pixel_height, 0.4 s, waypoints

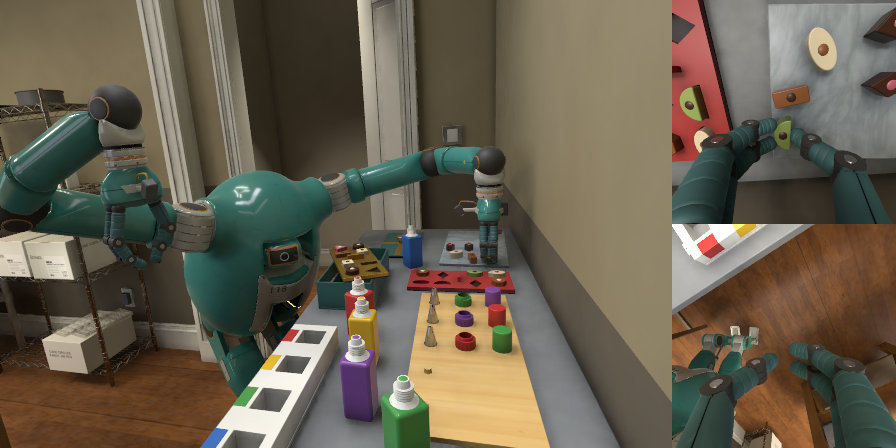R -328 181 631, 0 100 0, -65 0 -76, 12, tips 0 -15 145, 12 14 146, -12 14 147. L 360 347 974, 1 100 0, 39 0 92, 13, tips 0 15 146, 12 -15 146, -12 -15 147. Base. Camera 378, -2 23 97, 100 9 0

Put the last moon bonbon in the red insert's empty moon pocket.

R145256196500500500499t500500500i500500500m500500500 L487245054500512500487t500494497i500503499m500504498 B500500500
